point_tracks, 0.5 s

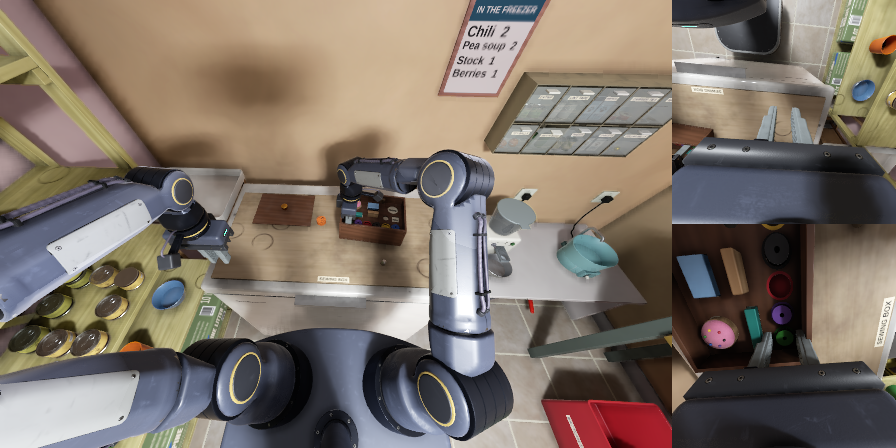R 48 -16 818, 0 60 80, -15 79 -60, 34. L -277 80 533, 0 60 80, -100 -3 3, 20. Base. Head 2 53. Camera 737, 0 -60 -80
0: (349.7, 195.7, 0.722)
1: (349.0, 213.1, 0.834)
2: (347.2, 224.6, 0.802)
10: (193.1, 226.8, 0.437)
11: (210.5, 256.1, 0.534)
12: (227.1, 256.7, 0.533)
base: (0.000, 0.000, 0.000)
head: (0.036, 0.926)

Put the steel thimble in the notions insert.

0: (357.9, 187.8, 0.662)
1: (355.7, 208.5, 0.771)
2: (354.5, 218.9, 0.744)
10: (192.9, 226.9, 0.437)
11: (210.3, 256.3, 0.533)
12: (226.9, 256.9, 0.532)
